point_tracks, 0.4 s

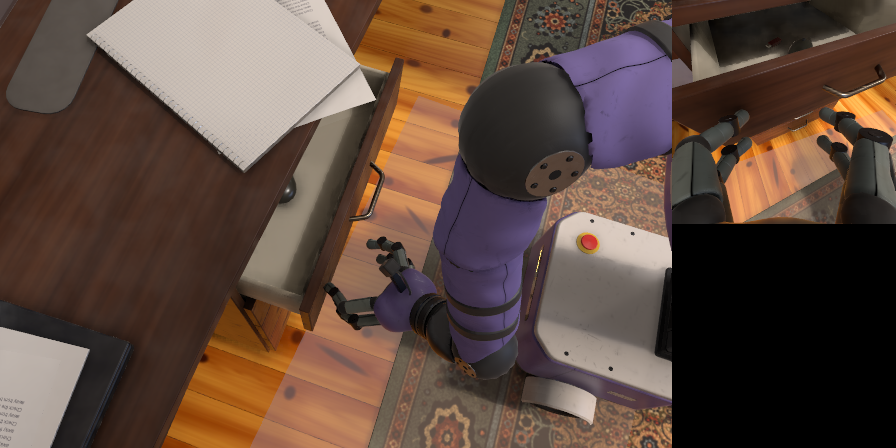R 34 78 859, -57 -27 78, 68 -68 27, 78, tips 18 -47 147, 18 47 146, -18 48 147, -18 -48 146. Camera 1347, 0 -38 -93
0: (409.3, 303.4, 0.766)
1: (335.0, 296.4, 0.846)
2: (378.0, 251.6, 0.872)
3: (0.018, -0.047, 0.147)
4: (0.018, 0.047, 0.146)
5: (-0.018, 0.048, 0.147)
6: (-0.018, -0.048, 0.146)

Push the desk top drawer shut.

0: (361.2, 287.9, 0.776)
1: (289.9, 282.9, 0.854)
2: (336.0, 236.9, 0.882)
3: (0.019, -0.052, 0.147)
4: (0.018, 0.048, 0.146)
6: (-0.018, -0.047, 0.146)
